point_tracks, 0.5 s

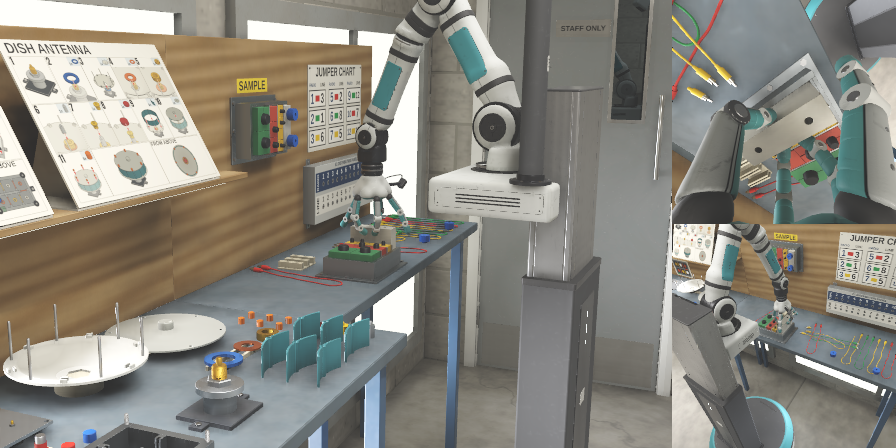R 98 14 2240, 1 98 20, -40 19 -90, 35, tips 0 -28 146, 89 -29 145, 14 19 145, -14 19 146, -98 -32 141. Base. Camera 540, 0 -98 -19
0: (371.2, 184.4, 2.216)
1: (375.0, 226.4, 2.265)
2: (367.7, 230.3, 2.215)
3: (0.000, -0.028, 0.146)
4: (0.089, -0.029, 0.145)
5: (0.014, 0.019, 0.145)
6: (-0.014, 0.019, 0.146)
7: (-0.098, -0.032, 0.141)
base: (0.000, 0.000, 0.000)

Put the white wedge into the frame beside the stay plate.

0: (371.3, 187.2, 2.218)
1: (374.2, 229.7, 2.259)
2: (368.8, 232.5, 2.224)
3: (0.000, -0.012, 0.138)
5: (0.012, 0.011, 0.141)
6: (-0.012, 0.011, 0.142)
7: (-0.100, -0.033, 0.140)
